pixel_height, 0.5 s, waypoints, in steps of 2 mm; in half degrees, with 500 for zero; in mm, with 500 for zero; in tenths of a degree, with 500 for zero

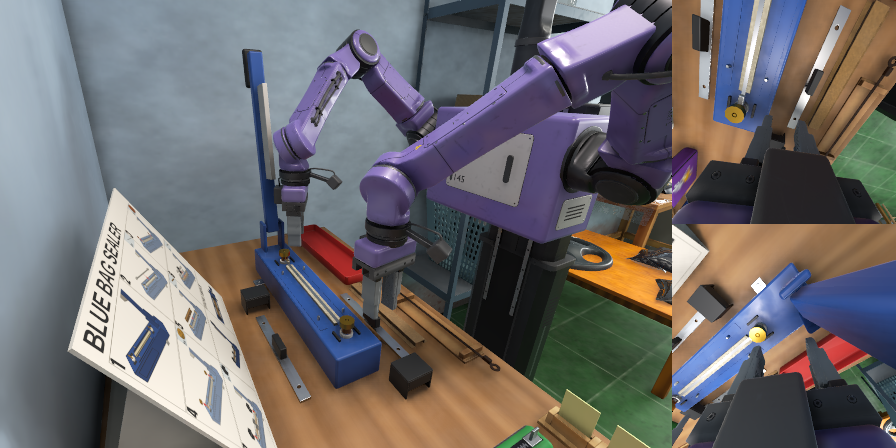R -83 316 718, 0 100 0, -1 0 100, 60. L 85 336 479, 0 100 0, 78 1 62, 33. Base. Camera 1231, 1 37 93, 100 -3 0

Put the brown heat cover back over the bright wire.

R317228450500442500500 L410316420501518499500
